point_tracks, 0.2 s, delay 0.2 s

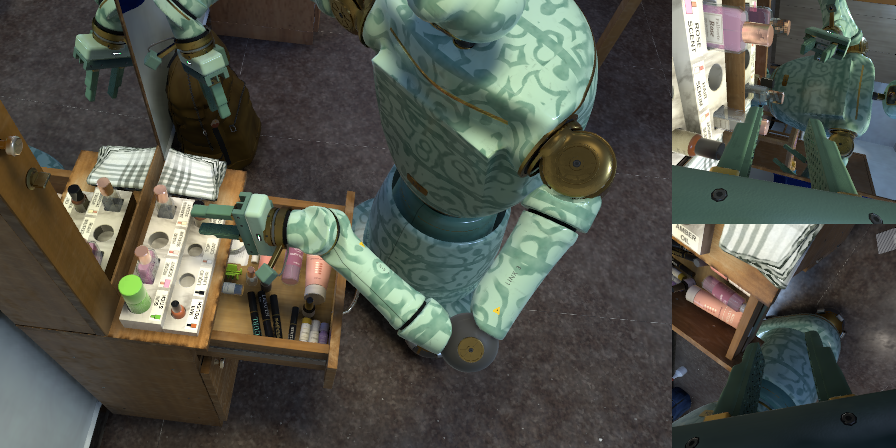R -233 -232 1145, 19 75 64, -57 -44 69, 36. L -224 -6 971, -97 -9 21, -11 -63 -77, 37. Base. Camera 1133, 8 -51 -85
0: (197.1, 50.1, 1.069)
1: (224.1, 111.0, 1.126)
2: (211.9, 102.5, 1.164)
10: (269.8, 225.5, 0.946)
11: (197.4, 208.4, 0.949)
12: (207.1, 229.6, 0.993)
base: (0.000, 0.000, 0.000)

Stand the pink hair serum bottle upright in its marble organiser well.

0: (197.2, 50.1, 1.069)
1: (224.1, 111.0, 1.126)
2: (211.9, 102.5, 1.164)
10: (314.8, 224.7, 0.974)
11: (252.4, 226.9, 1.023)
12: (273.5, 237.2, 1.065)
